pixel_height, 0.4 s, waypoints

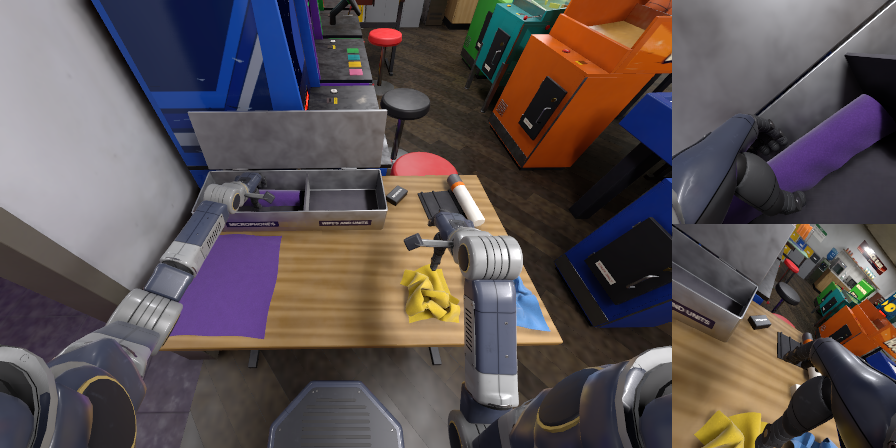R 235 516 344, 3 98 17, 16 -18 97, 96, tips 15 -12 123, 21 101 126, 4 107 125, -13 107 121, -28 102 103. L -252 622 605, 2 95 31, -6 31 -95, 63, tips 15 -8 124, 21 -86 125, 5 -86 125, -12 -87 121, -28 -89 109. Base. Head 0 52. Camera 659, 0 79 61, 100 0 0

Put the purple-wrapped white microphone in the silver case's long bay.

R433242143t500500500i501505499m500500500r500500500l500500500 L255182101500500500501t500500500i500500500m500499500r500500500l500500500 B500500500
